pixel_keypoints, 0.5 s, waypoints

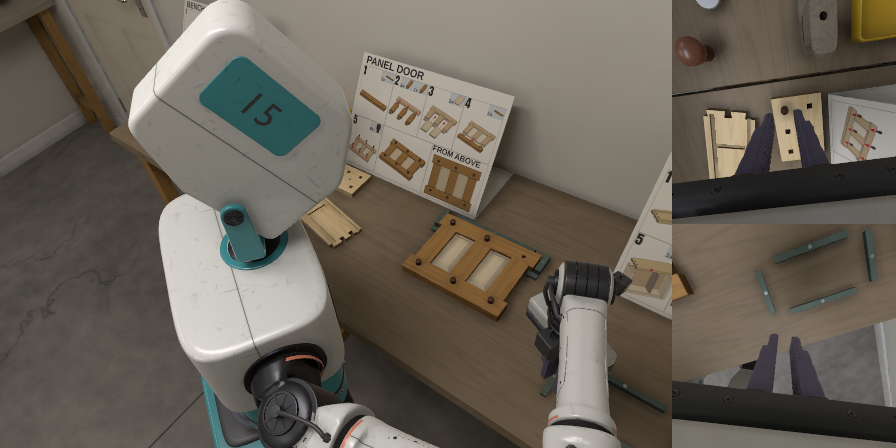R 355 250 870, 16 66 73, 38 64 -66, 18. L -32 -167 1424, 16 67 72, 64 -63 44, 28. Base. Camera 994, -15 -66 -73

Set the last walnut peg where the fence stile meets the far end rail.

R728673500709714500724743500 L482369520496414520484429520 B500500500
